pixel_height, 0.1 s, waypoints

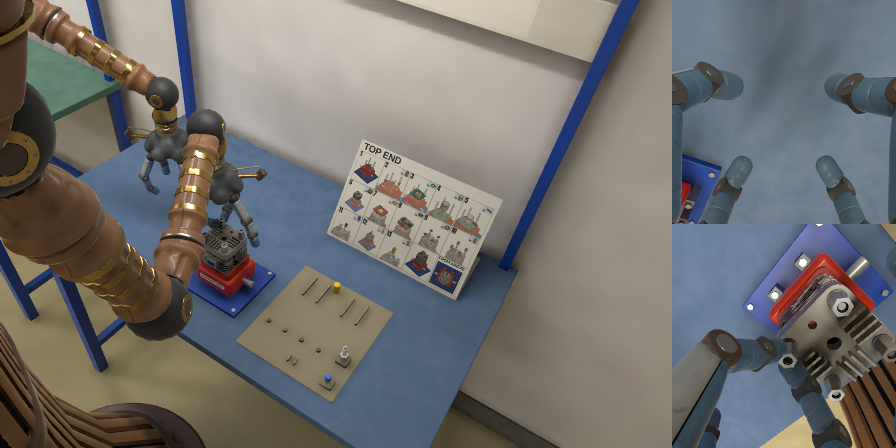R -209 928 947, 3 100 5, -59 6 -80, 0, tips 0 -10 176, 115 0 177, -3 9 176, -116 0 177. L -374 993 1160, 0 100 0, -63 0 78, 101, tips 0 60 179, 61 0 179, 0 -60 179, -60 0 179. Base. Camera 1108, 6 69 72, 100 -9 0

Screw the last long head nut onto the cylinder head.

R220219180500500500500t500505497i500500500m502491494r500500500 L175180115501500500499t500500500i501500500m500500500r500500500 B500500500
